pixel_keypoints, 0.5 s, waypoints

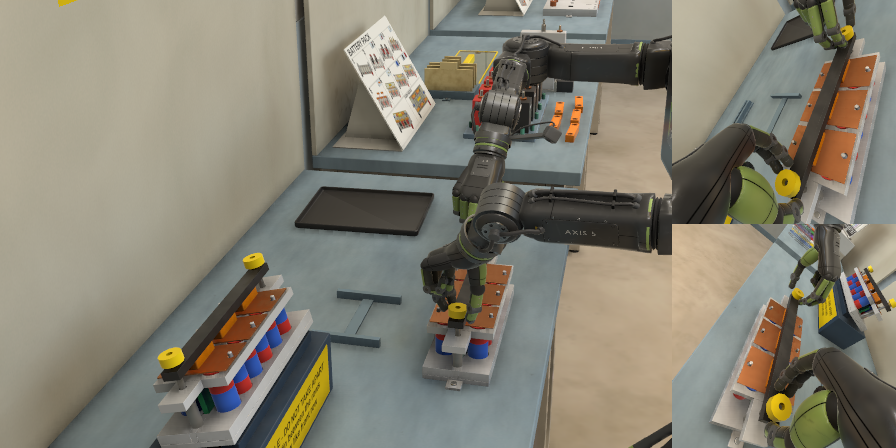R 264 18 1656, 4 91 41, -46 38 -80, 36, tips 15 21 124, 24 72 125, 7 72 125, -9 40 64, -21 39 59. L 186 127 1422, 5 91 40, 54 32 -78, 36, tips 15 -21 124, 23 -72 125, 6 -72 125, -10 -41 64, -22 -39 58. Base. Camera 822, -4 -91 -40

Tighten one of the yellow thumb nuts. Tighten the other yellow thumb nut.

R649419500642506500653522500t500500500i500501500m500500500r499500502l500500500 L622517500638626511604621489t500500500i500500500m500499500r500500501l501500502 B500500500
